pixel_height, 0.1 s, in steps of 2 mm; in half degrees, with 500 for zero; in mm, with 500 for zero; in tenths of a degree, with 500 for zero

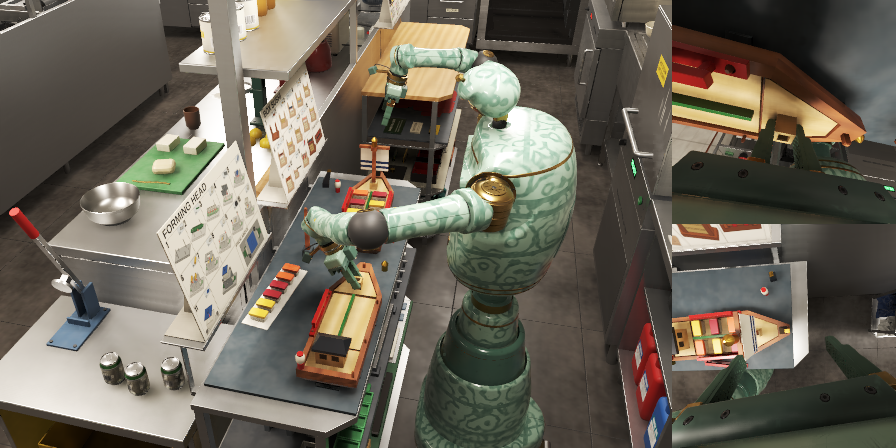R 151 903 1970, -26 97 2, 8 0 100, 110. L 36 1118 1340, 49 86 -13, 25 0 97, 24. Base. Camera 2081, -1 57 82, 100 2 0

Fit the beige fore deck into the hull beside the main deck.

R384113589 L356281479500500500476 B500500500
